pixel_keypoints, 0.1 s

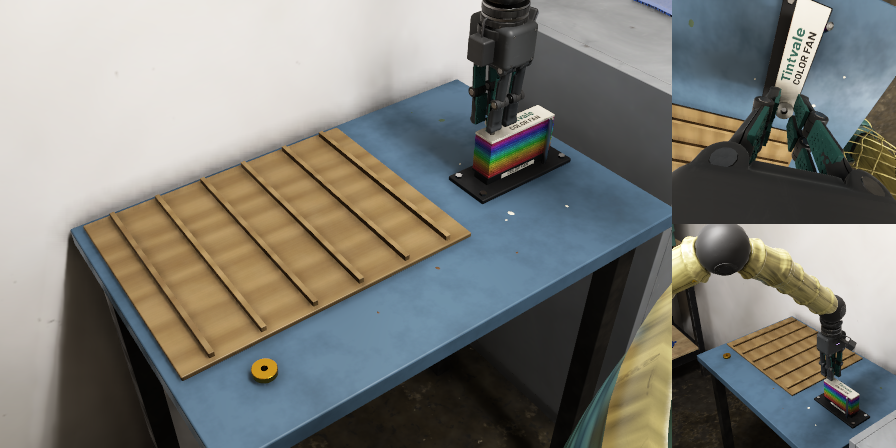R 232 -164 1114, 4 77 63, 55 51 -66, 20. Base. Camera 1500, -3 -77 -64

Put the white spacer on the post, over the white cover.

R664224503648329502664344505 B500500500
